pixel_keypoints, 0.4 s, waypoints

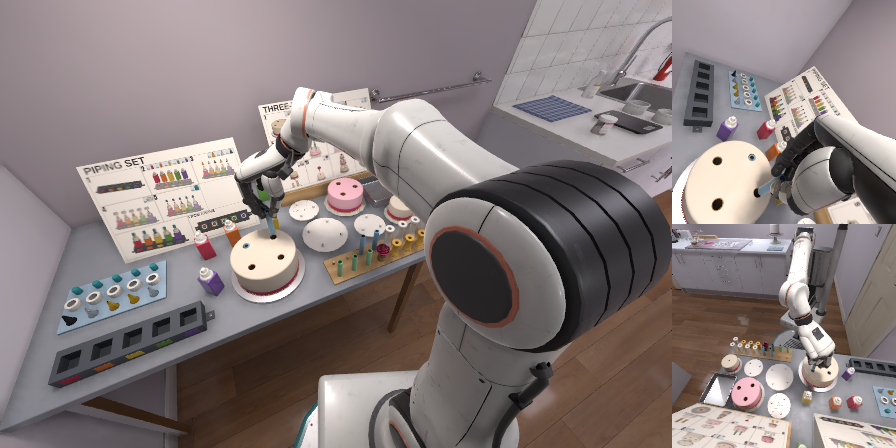R -180 -35 669, -1 70 72, -96 -20 18, 4, tips 22 53 176, 33 78 178, 9 80 178, -14 61 79, -31 60 72. Base. Camera 1459, 0 -70 -72

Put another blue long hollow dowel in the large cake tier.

R422433523435488522430487520t500510497i499495498m500494497r499500500l501500501 B500500500
